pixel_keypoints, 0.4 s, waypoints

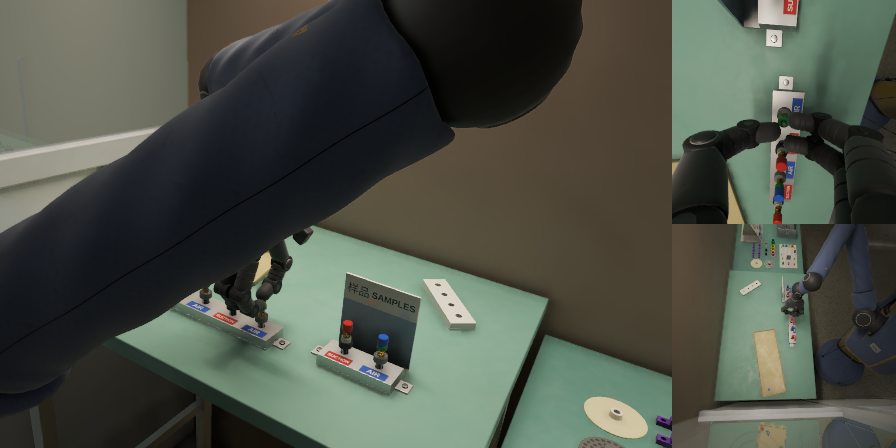R -126 127 848, -10 92 38, -50 29 -82, 5, tips 0 -15 159, 15 14 160, -15 11 159. Base. Camera 501, 9 -92 -37

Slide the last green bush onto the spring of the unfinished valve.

R424508499426606502415618495t500496500i500504500m500504500 B500500500
